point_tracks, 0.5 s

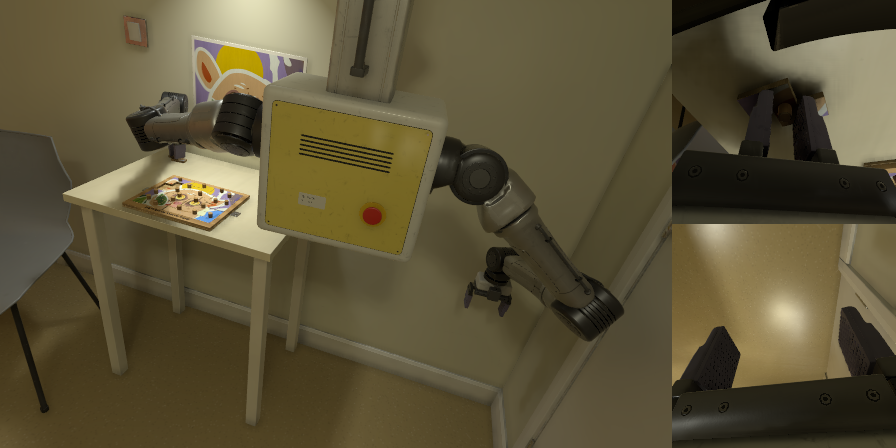R 454 250 1230, -14 86 49, 97 22 -11, 94. L -561 -250 1420, -14 86 48, 74 42 -52, 22. Base. Camera 1340, 14 -86 -49
0: (496.3, 273.4, 1.172)
1: (464.5, 300.2, 1.237)
2: (502.1, 309.3, 1.224)
10: (174.6, 118.6, 1.362)
11: (179.5, 154.1, 1.409)
12: (173.1, 150.2, 1.431)
base: (0.000, 0.000, 0.000)

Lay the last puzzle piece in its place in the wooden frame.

0: (496.2, 273.4, 1.172)
1: (464.3, 300.2, 1.237)
2: (501.9, 309.3, 1.224)
10: (174.7, 118.9, 1.362)
11: (177.9, 153.4, 1.415)
12: (174.8, 151.5, 1.425)
